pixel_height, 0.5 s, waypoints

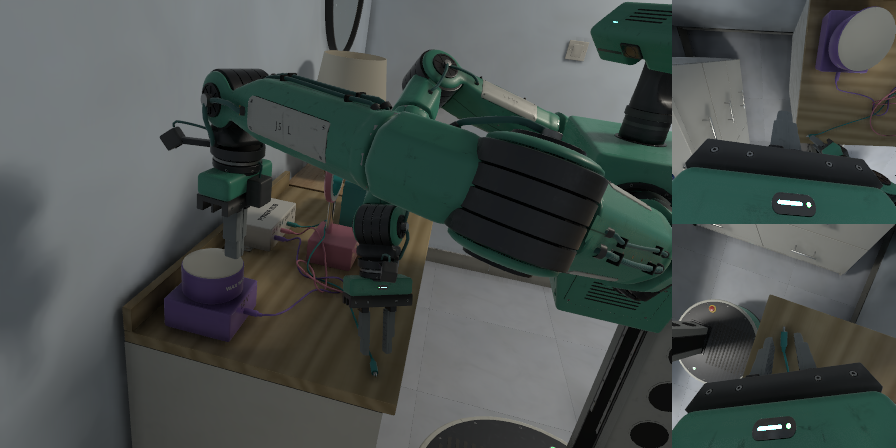R 132 537 692, 9 93 -36, -97 -1 -25, 30. L -104 337 622, 0 100 0, 38 1 93, 0. Base. Camera 588, 5 41 91, 99 -12 0

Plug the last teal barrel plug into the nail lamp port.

R374363012500499500500 L233247251 B500500500
